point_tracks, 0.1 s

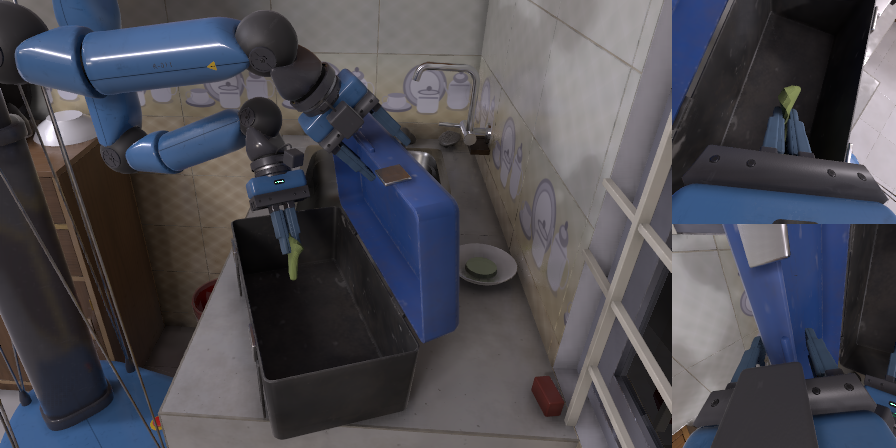R 67 -100 740, 67 51 53, -69 70 20, 58. L -77 37 885, 24 97 -4, -92 21 -34, 8. Camera 616, 0 -85 -52
0: (324.4, 98.4, 0.676)
1: (401.8, 132.4, 0.732)
2: (362.8, 172.2, 0.748)
10: (273.4, 176.5, 0.889)
11: (282.1, 246.6, 0.880)
12: (297.6, 242.9, 0.890)

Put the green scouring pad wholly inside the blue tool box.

0: (324.5, 99.1, 0.676)
1: (401.6, 133.4, 0.733)
2: (362.7, 172.9, 0.748)
10: (280.1, 204.1, 0.888)
11: (289.8, 274.4, 0.879)
12: (304.0, 270.7, 0.888)
